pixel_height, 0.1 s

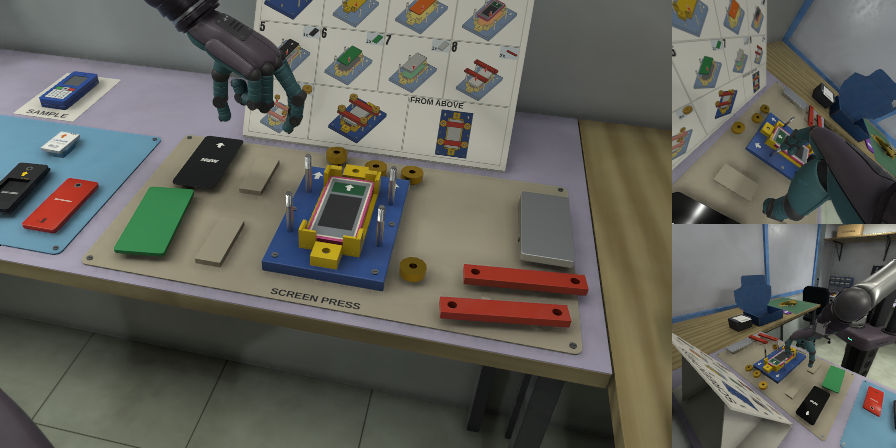R -94 385 706, 1 100 -1, 97 -1 -22, 71, tips 15 4 124, 24 90 125, 6 90 125, -10 40 66, -21 39 60. Camera 503, 1 62 78, 100 -2 0

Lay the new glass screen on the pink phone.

R216103111501500500499t500500500i500500500m500501500r500500500l500500500
